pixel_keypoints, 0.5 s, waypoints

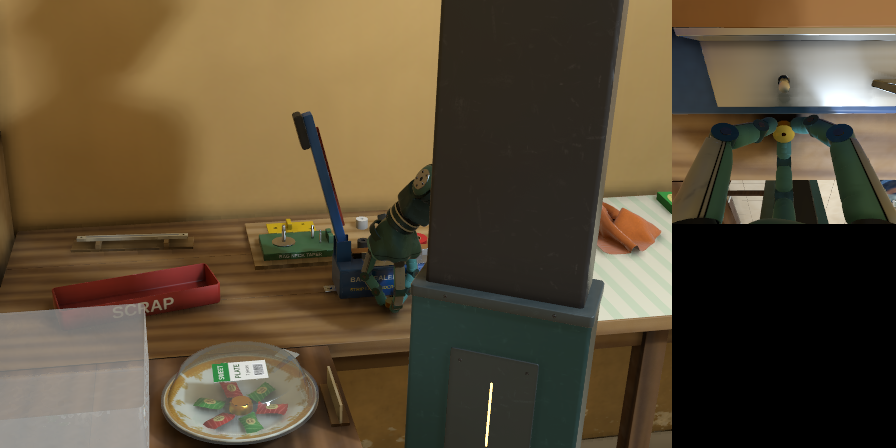R 104 139 1754, -1 92 39, 94 14 -31, 20, tips 0 -18 152, 15 9 152, -16 9 153. Base. Camera 834, 1 -92 -39

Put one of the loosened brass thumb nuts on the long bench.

R557525501549612499561615502t500504498i494497497m507496497 B500500500
